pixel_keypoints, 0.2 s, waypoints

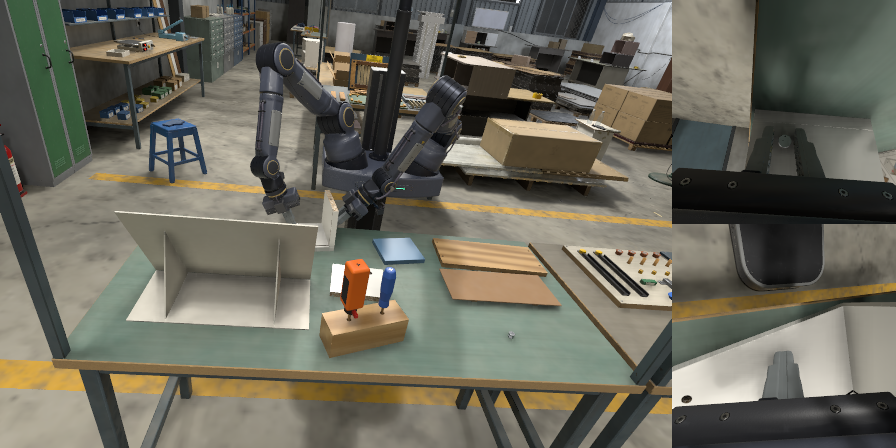R -144 1 1288, 32 78 54, 95 -29 -14, 0. L -10 -6 1308, -76 62 19, 20 50 -84, 22. Base. Camera 682, 11 -86 -49

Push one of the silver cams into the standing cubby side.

R442460505453504505459502505 L525463500499503496496490503
